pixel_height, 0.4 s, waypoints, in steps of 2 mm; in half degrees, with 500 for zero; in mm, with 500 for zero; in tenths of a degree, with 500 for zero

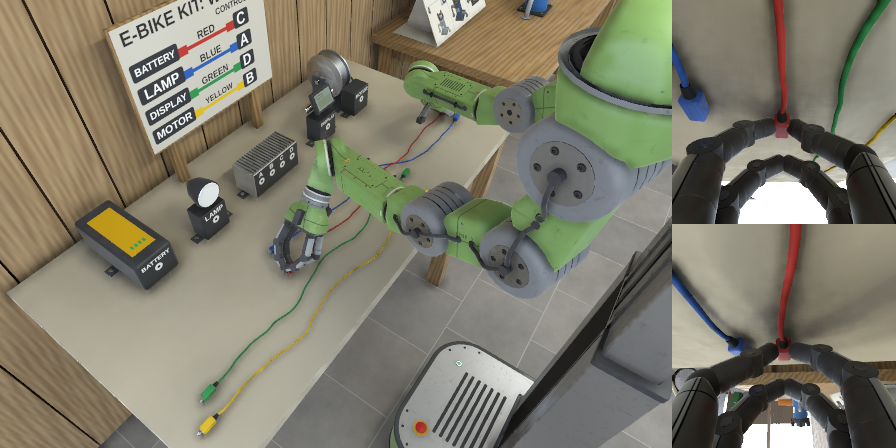R 333 831 1205, 45 70 56, -78 0 63, 7, tips 18 -11 145, 18 12 145, -18 4 146, -18 -4 146. L -101 833 610, -36 79 -50, 81 0 -59, 7, tips 18 9 145, 18 -14 146, -18 -5 145, -18 5 145. Base. Camera 1713, 0 75 66, 100 0 0

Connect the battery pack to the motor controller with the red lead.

R446097455500500500493t500530480i500457468m500457464r500543464 L288255455500500500494t500469479i500545467m500540467r500460467 B500500500
